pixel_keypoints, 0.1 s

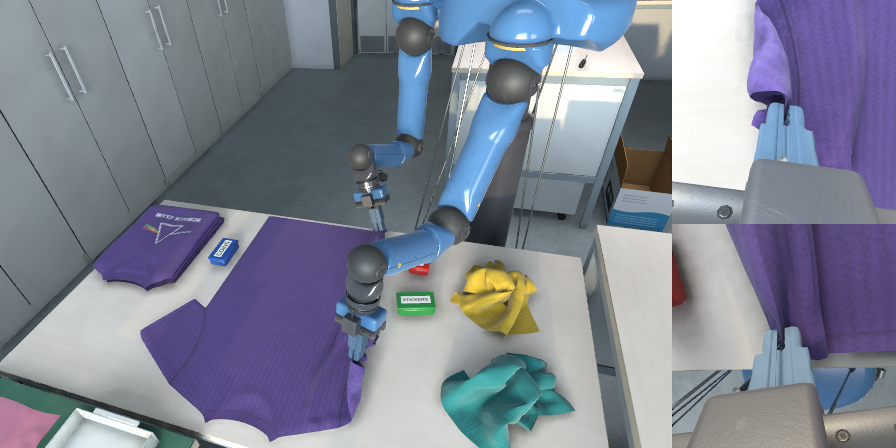R 135 6 1359, 28 92 28, -87 12 48, 4. L 44 273 943, -6 89 46, -82 -31 49, 3. Base. Camera 1713, -8 -77 -63

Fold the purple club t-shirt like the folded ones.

R532448500545502502540502499 L526626506517689505524695509 B500500500
